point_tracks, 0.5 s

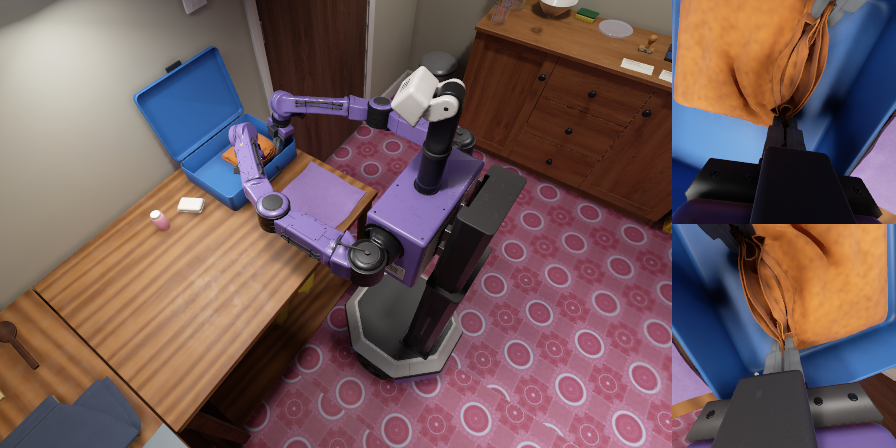R -224 -303 1466, -20 55 81, -70 -66 27, 5. L -305 -208 1407, -3 36 93, 88 45 -14, 7. Base. Camera 1085, -3 -55 -83
0: (280.0, 121.8, 1.369)
1: (279.6, 147.3, 1.463)
2: (275.3, 143.4, 1.470)
10: (247.7, 149.9, 1.295)
11: (256.7, 168.9, 1.405)
12: (250.5, 165.8, 1.409)
base: (0.000, 0.000, 0.000)

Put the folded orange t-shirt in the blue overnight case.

0: (281.3, 122.1, 1.366)
1: (283.0, 149.6, 1.457)
2: (274.4, 141.8, 1.470)
10: (248.8, 150.5, 1.293)
11: (260.4, 170.8, 1.401)
12: (248.9, 165.0, 1.408)
